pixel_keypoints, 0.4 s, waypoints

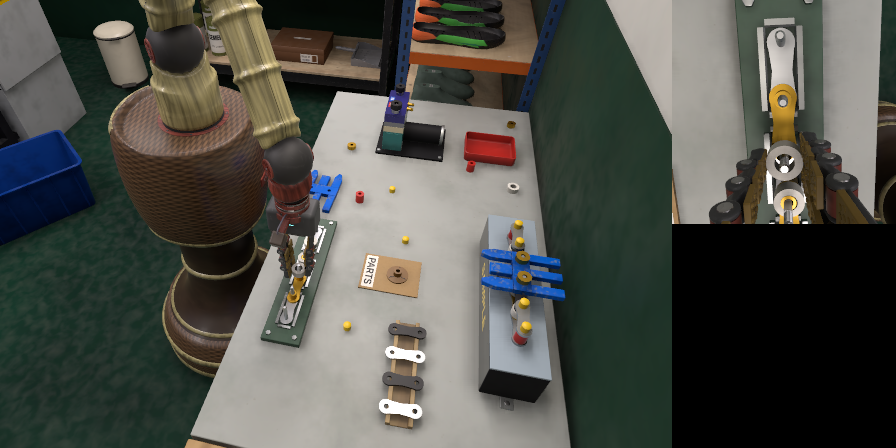R -78 88 969, 0 70 72, -98 -15 16, 28. Base. Camera 1623, 0 -70 -72

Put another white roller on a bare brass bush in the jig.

R459506507467566509458563504 B500500500
